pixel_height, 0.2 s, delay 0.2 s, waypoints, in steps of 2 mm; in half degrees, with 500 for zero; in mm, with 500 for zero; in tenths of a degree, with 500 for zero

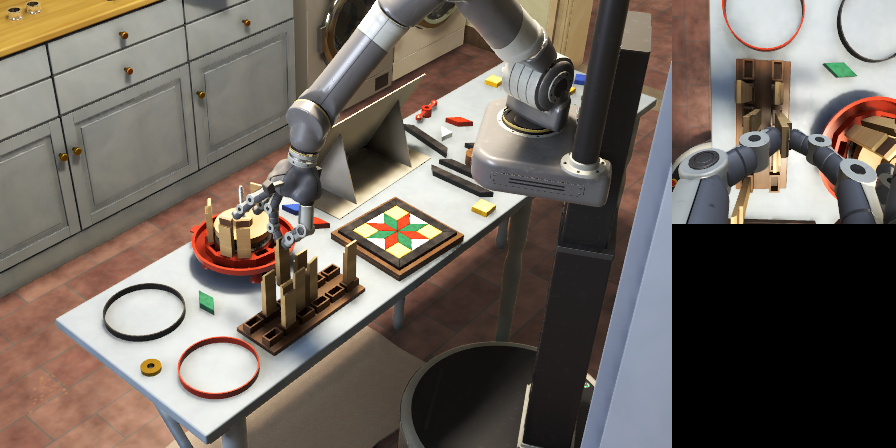R -103 1165 1581, -23 96 -15, -73 -7 68, 2, tips 0 -13 175, 30 112 167, 0 12 177, -30 111 168. Base. Camera 2147, 0 58 81, 100 -1 0

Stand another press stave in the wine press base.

R254194526500447500498t500513494i500487508m500477489r500488507 B500500500
